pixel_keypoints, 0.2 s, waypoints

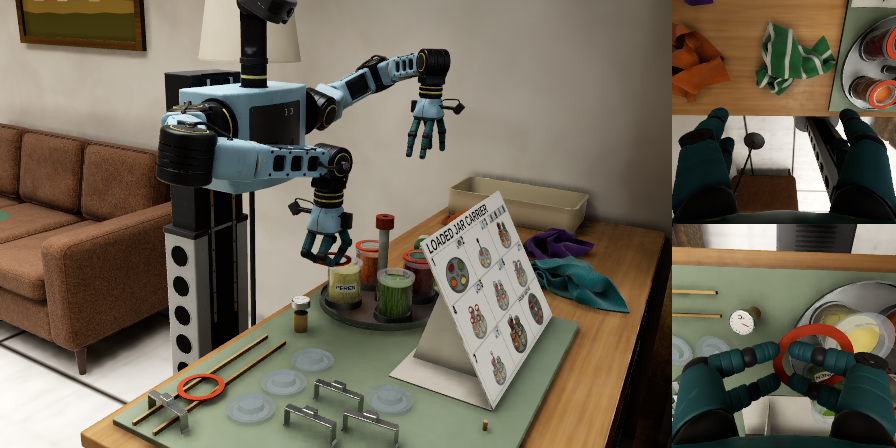R -21 88 1266, -4 95 30, 48 -25 84, 7, tips 19 -11 109, 19 12 110, -19 11 110, -19 -11 109. L 236 -196 1604, -3 95 31, -52 25 -82, 112, tips 19 66 131, 19 -66 131, -19 -66 131, -19 66 131. Base. Camera 611, 3 -95 -31

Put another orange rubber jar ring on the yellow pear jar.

R503469536499552538503547534t500505497i500493495m500493495r500507495 L592318500578393500598382500
